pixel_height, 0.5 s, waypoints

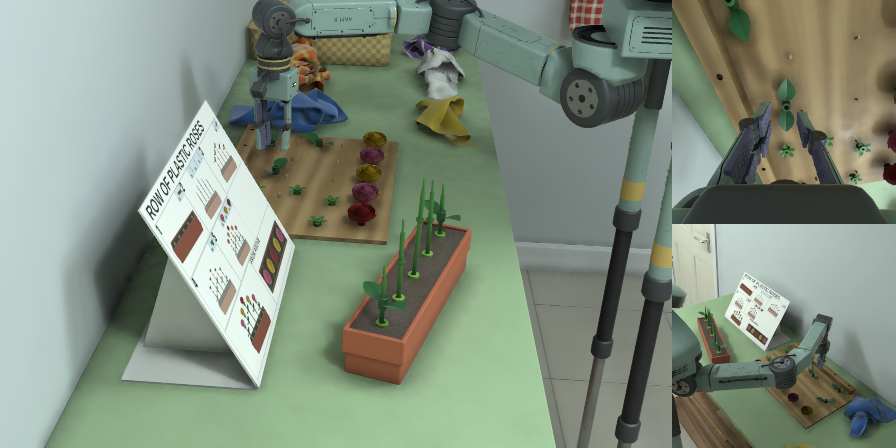R -102 724 1831, 0 100 0, 94 0 -35, 33. Base. Camera 806, 1 44 90, 100 -3 0

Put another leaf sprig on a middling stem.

R273159039 B500500500
